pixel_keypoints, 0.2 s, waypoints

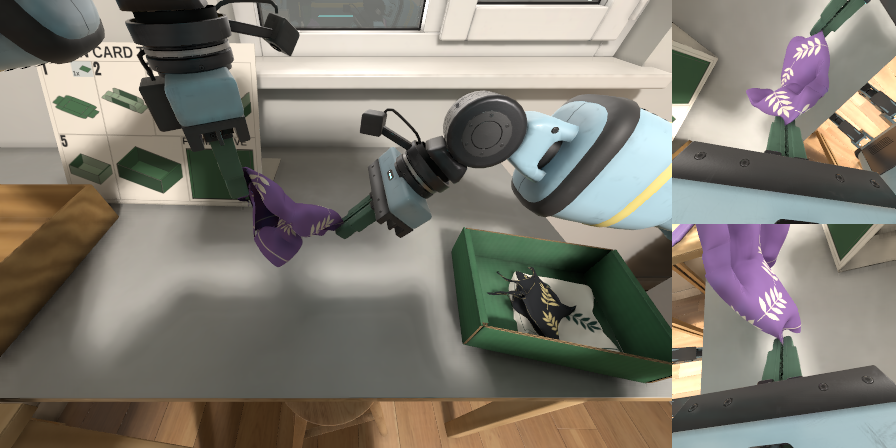R 14 6 383, -67 52 53, 0 -72 69, 2. L -115 -46 295, 1 71 70, 43 63 -65, 2. Base. Head 0 46. Camera 1148, 0 -70 -72

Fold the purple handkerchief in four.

R577424484512507496512495488 L359259517401442516399430507 B500500500
